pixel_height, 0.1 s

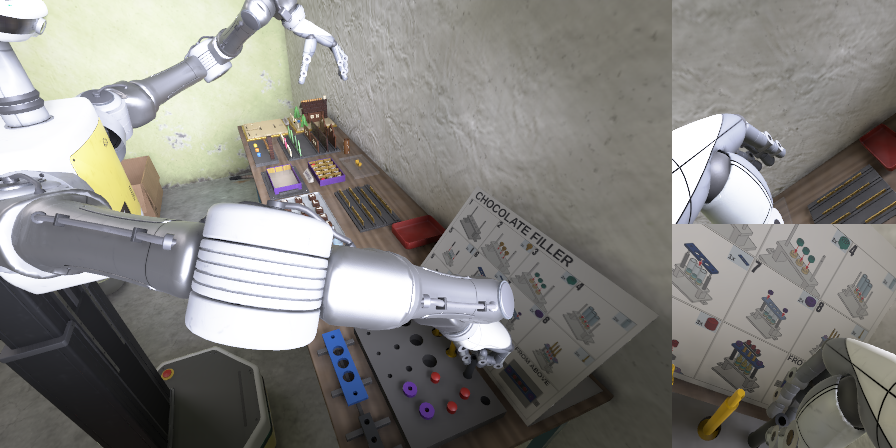R 246 608 359, 0 100 0, 100 0 7, 6, tips 17 38 134, 26 60 135, 7 60 135, -11 43 66. L -45 225 988, 0 100 0, -94 0 -33, 104, tips 9 10 133, 25 -112 135, 6 -113 135, -11 -113 131. Base. Camera 697, -2 60 80, 100 4 0

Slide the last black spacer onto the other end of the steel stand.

R477343134500500500494t501514495i498492497m500495497r500501497 L322076472500500500500 B500500500
